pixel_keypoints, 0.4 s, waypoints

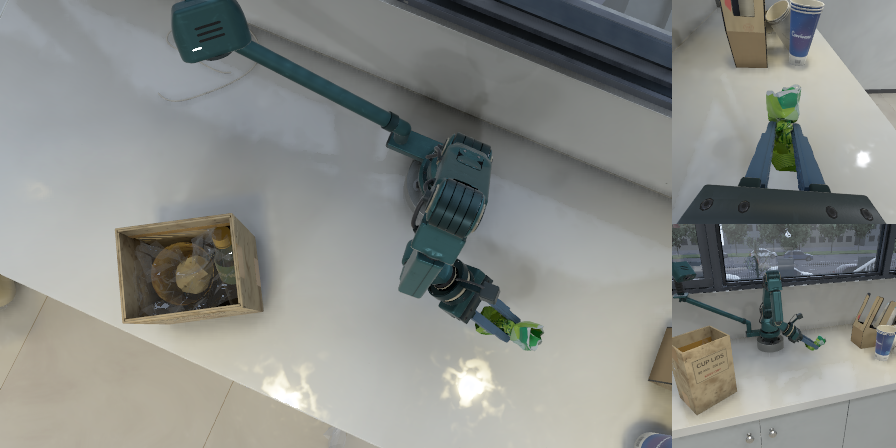R 286 172 1095, 69 53 50, -54 83 -12, 23. Camera 1187, -1 -16 -99

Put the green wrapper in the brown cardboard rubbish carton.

R617592478663643477653662479
